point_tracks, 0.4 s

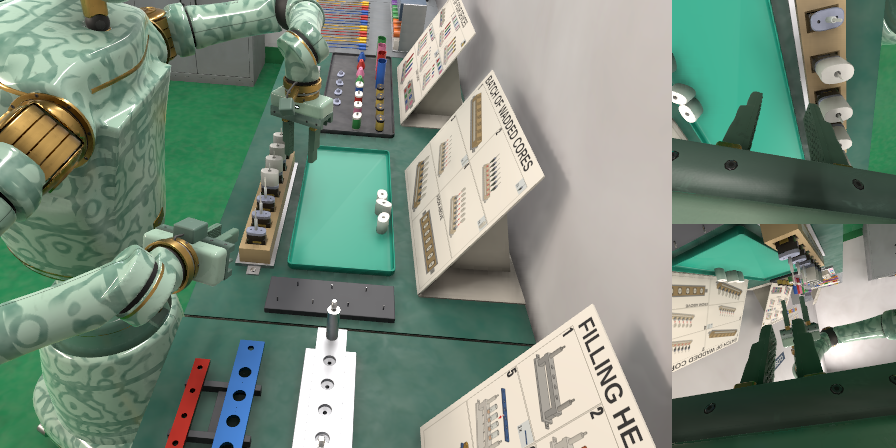R -168 15 815, 30 -26 92, -94 -25 23, 18. L -70 -142 1078, -6 80 60, -88 -33 35, 43. Base. Camera 678, 5 -80 -60
0: (177.1, 259.4, 0.704)
1: (233.7, 236.5, 0.810)
2: (211.1, 230.1, 0.819)
10: (301.1, 94.0, 1.006)
11: (286.4, 146.5, 1.089)
12: (313.5, 155.5, 1.067)
base: (0.000, 0.000, 0.000)

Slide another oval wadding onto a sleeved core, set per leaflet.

0: (177.1, 259.3, 0.704)
1: (233.7, 236.4, 0.810)
2: (211.0, 230.0, 0.819)
10: (341.3, 94.1, 1.015)
11: (328.9, 143.7, 1.107)
12: (346.4, 157.7, 1.067)
